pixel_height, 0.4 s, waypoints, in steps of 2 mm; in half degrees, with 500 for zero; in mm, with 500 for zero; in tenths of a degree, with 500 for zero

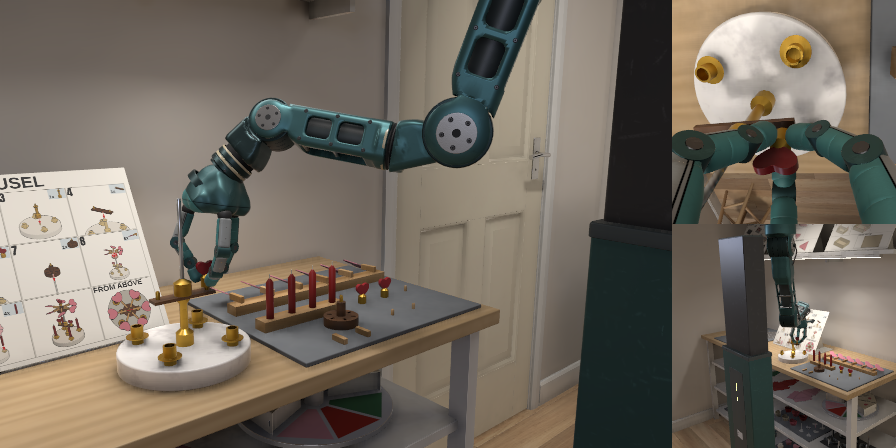R -189 235 843, -13 98 -14, 99 13 -1, 11, tips 0 -15 152, 9 5 152, -14 8 152. Base. Camera 1162, 0 18 98, 100 0 0

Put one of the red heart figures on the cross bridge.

R207276461500500500489t500507497i493495496m509496496 B500500500
